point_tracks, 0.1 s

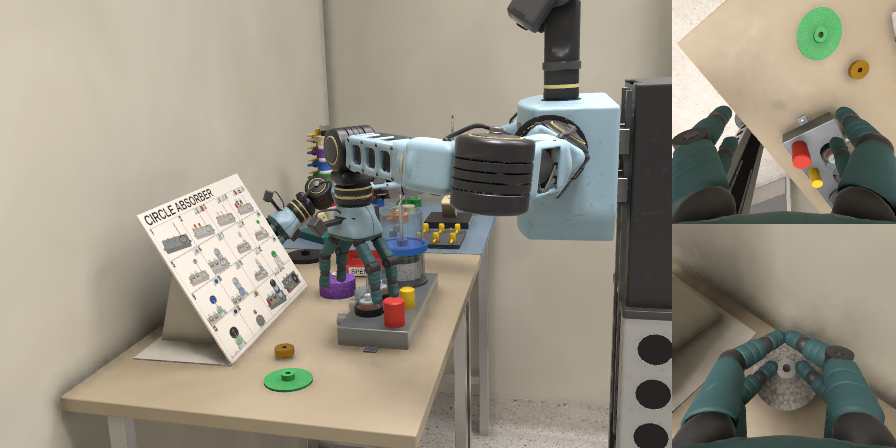R -205 63 1697, -75 64 -17, -37 -20 91, 0, tips 19 -6 131, 19 7 131, -19 20 131, -19 -14 131. L 35 97 1122, 6 97 24, -67 -14 73, 105, tips 19 60 131, 19 -61 131, -19 -60 131, -19 60 131. Base. Camera 506, -5 -97 -23
0: (288.2, 217.4, 1.717)
1: (251.6, 249.7, 1.688)
2: (249.4, 247.8, 1.706)
3: (0.019, -0.006, 0.131)
4: (0.019, 0.007, 0.131)
5: (-0.019, 0.020, 0.131)
6: (-0.019, -0.014, 0.131)
10: (353.3, 210.8, 1.093)
11: (331.2, 276.0, 1.167)
12: (384.9, 291.8, 1.076)
13: (0.019, 0.060, 0.131)
14: (0.019, -0.061, 0.131)
15: (-0.019, -0.060, 0.131)
16: (-0.019, 0.060, 0.131)
base: (0.000, 0.000, 0.000)

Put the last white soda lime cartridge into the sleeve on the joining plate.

0: (288.1, 217.1, 1.716)
1: (251.5, 249.4, 1.687)
2: (249.3, 247.5, 1.705)
3: (0.019, -0.002, 0.130)
4: (0.019, 0.002, 0.129)
5: (-0.019, 0.013, 0.129)
6: (-0.019, -0.009, 0.129)
10: (353.1, 210.9, 1.093)
11: (331.1, 276.0, 1.167)
12: (384.7, 291.8, 1.076)
14: (0.019, -0.060, 0.132)
